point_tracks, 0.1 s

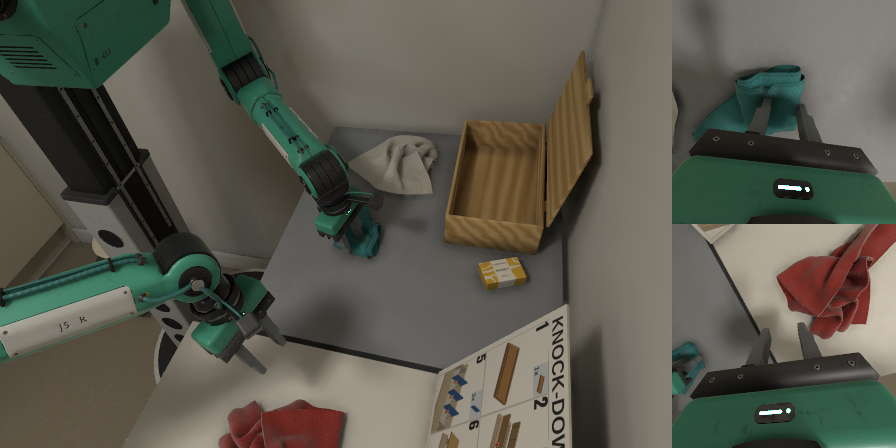R -104 196 723, 41 68 61, -53 72 -45, 40. L 36 36 1030, 29 62 73, -53 74 -42, 38. Camera 1616, -13 -68 -72
0: (223.6, 306.0, 0.650)
1: (278.2, 335.1, 0.736)
2: (254.8, 368.0, 0.709)
10: (335.7, 203.7, 0.942)
11: (344.5, 249.6, 1.018)
12: (358.2, 229.6, 1.042)

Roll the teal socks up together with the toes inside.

0: (223.8, 306.2, 0.650)
1: (278.4, 335.3, 0.736)
2: (255.0, 368.1, 0.709)
10: (336.3, 204.4, 0.947)
11: (345.4, 248.7, 1.024)
12: (356.8, 232.3, 1.045)
